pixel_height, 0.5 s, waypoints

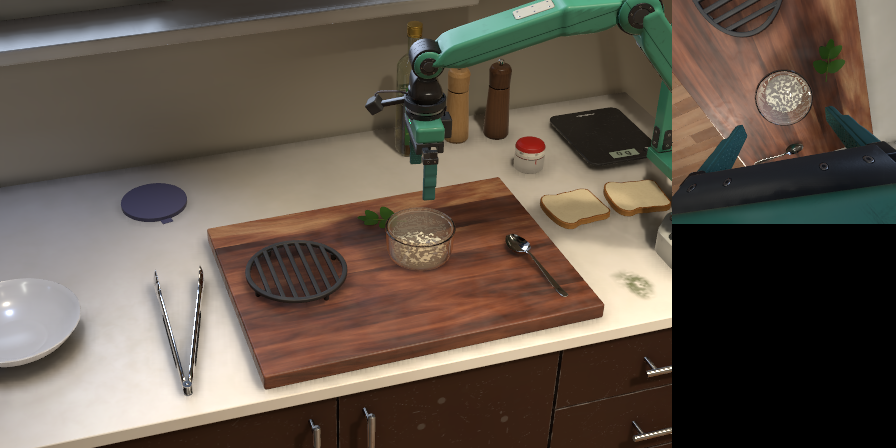R 139 1012 1656, 0 100 0, -12 0 99, 110. Camera 1212, -1 56 83, 100 1 0

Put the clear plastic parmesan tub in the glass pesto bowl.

done
